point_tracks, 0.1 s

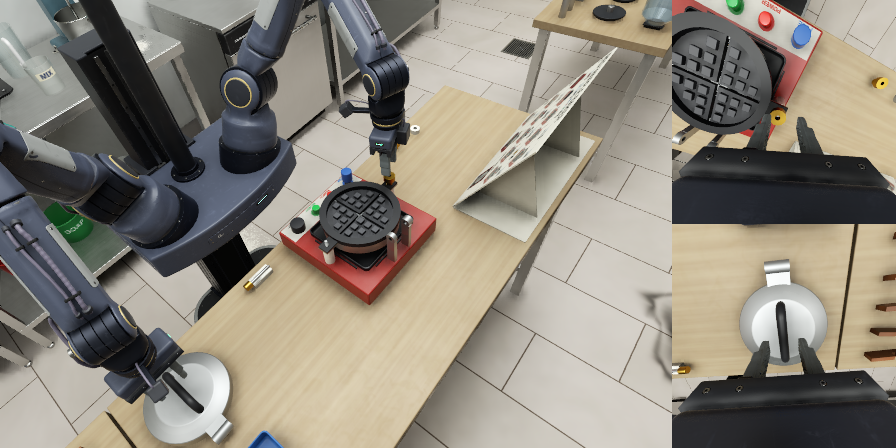R -307 294 780, 12 62 78, -63 65 -42, 41. L 121 -138 968, 12 62 78, 36 -76 54, 36. Base. Camera 1692, -12 -61 -78
0: (137.2, 358.2, 0.687)
1: (181.4, 369.0, 0.793)
2: (155.4, 395.6, 0.767)
10: (386.4, 120.8, 0.875)
11: (391.4, 154.6, 0.983)
12: (384.3, 171.3, 0.953)
base: (0.000, 0.000, 0.000)

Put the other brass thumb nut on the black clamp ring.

0: (137.4, 358.1, 0.687)
1: (181.6, 368.9, 0.793)
2: (155.6, 395.6, 0.767)
10: (387.5, 110.2, 0.890)
11: (388.2, 143.3, 1.004)
12: (389.6, 162.2, 0.964)
